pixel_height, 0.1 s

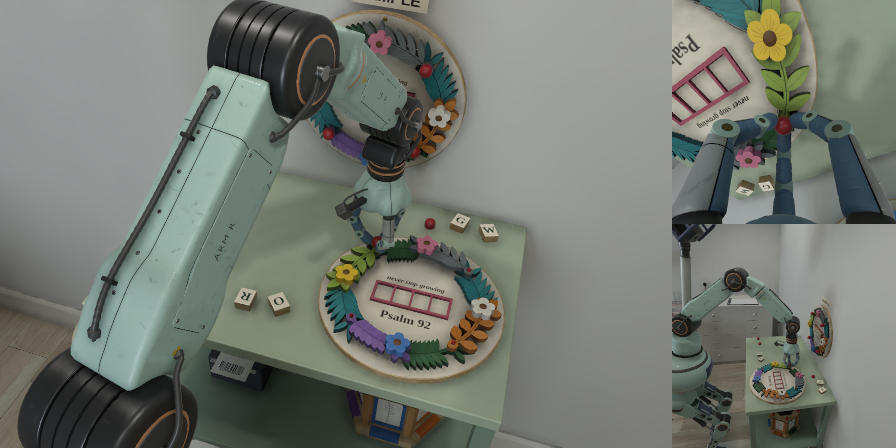R 102 759 804, 1 100 0, -22 0 98, 16, tips 0 -17 146, 14 8 146, -13 7 146. Base. Camera 812, 3 67 74, 100 -4 0

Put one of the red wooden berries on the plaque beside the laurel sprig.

R377240049500500500485t500509496i489494494m510493494 B500500500
